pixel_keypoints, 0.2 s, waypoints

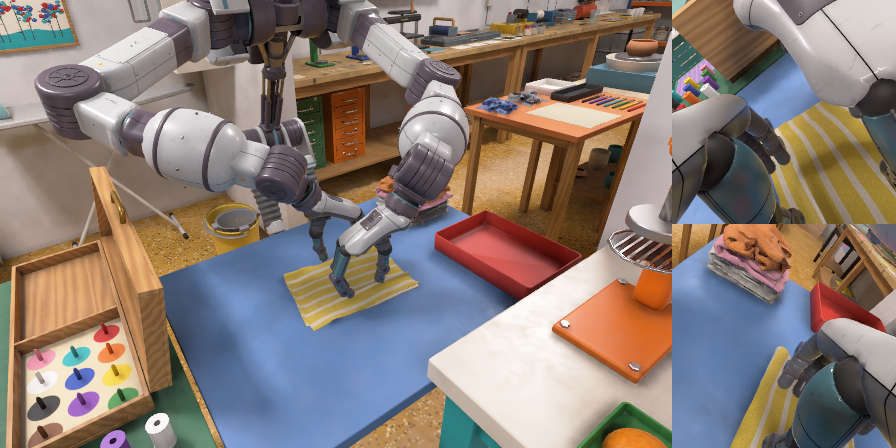R 8 58 939, 5 85 52, 92 -24 31, 55, tips 22 20 153, 30 95 155, 6 95 154. L 55 114 844, 5 85 52, 92 -24 31, 53, tips 21 -21 153, 30 -95 155, 6 -95 155. Base. Camera 585, -5 -86 -51

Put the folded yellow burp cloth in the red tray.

R500470503485547501518532504t500499500i500500500m500500500 L525513504543577505507594502t500500500i500500500m500500500 B500500500
